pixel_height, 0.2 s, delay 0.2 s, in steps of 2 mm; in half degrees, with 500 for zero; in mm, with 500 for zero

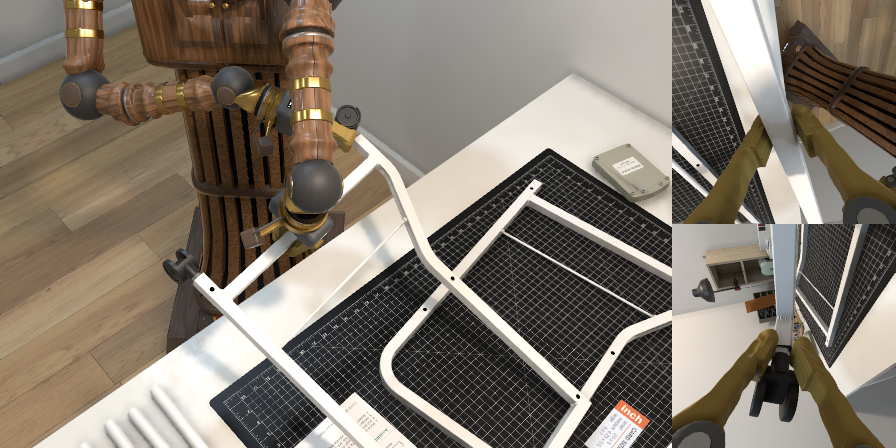R 28 883 941, 91 26 -32, -10 89 44, 14. L -61 912 745, -21 92 32, -72 -37 59, 16. Camera 1878, 1 76 65, 100 -1 0

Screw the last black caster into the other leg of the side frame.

R346137495554527455495 L288238483501500500484
